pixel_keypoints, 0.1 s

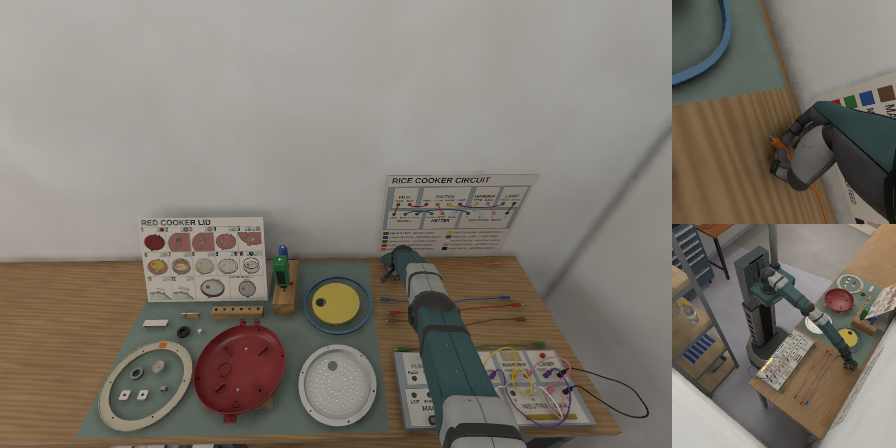R 220 196 1195, 31 71 64, -37 -53 76, 1, tips 18 34 106, 18 57 108, 6 43 69. Base. Camera 940, 0 -75 -66

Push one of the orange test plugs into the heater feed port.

R551543502556576504555574497t500501499i500498499m500500500 B500500500
